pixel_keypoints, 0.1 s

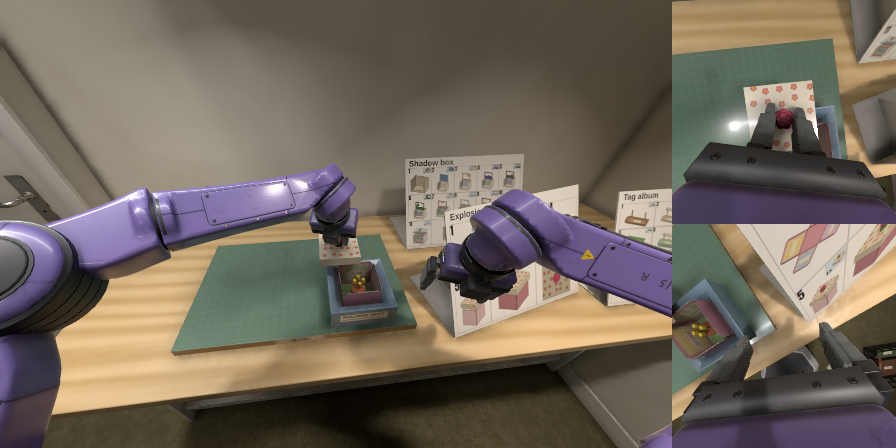R 226 125 437, 7 57 82, 96 18 -21, 94. L 7 35 560, 10 43 90, 98 12 -16, 26. Base. Camera 538, 0 -80 -60

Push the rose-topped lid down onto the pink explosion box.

R655562473593589481657607484 L518512405527544424510541422 B500500500
